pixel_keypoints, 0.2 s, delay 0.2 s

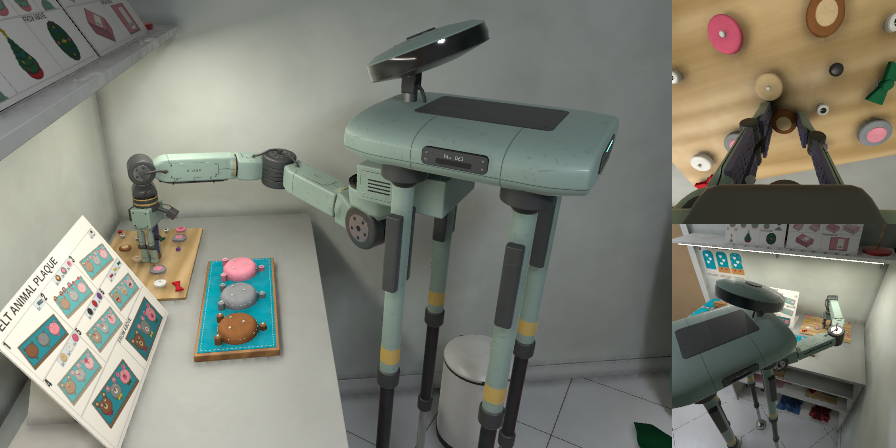R -507 80 1512, -1 91 42, 15 -42 89, 32. Base. Camera 752, 1 -90 -43

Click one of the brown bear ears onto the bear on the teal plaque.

R312460473315526476321516472 B500500500
